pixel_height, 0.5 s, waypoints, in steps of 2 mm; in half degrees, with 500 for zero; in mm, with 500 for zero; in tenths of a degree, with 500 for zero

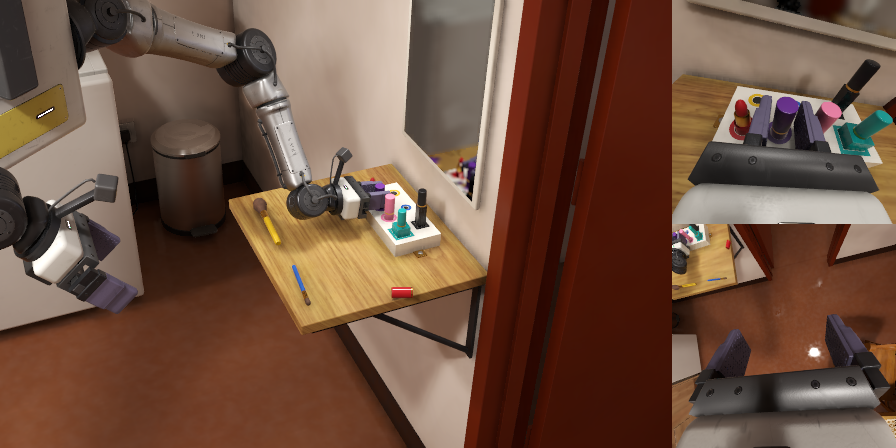R -271 697 866, 62 74 28, 37 4 -93, 94. L 105 1110 1653, 91 14 38, 39 0 -92, 31. Base. Camera 2016, 0 58 81, 100 -1 0

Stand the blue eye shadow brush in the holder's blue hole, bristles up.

R110270660 L369193457493498499500 B500500500
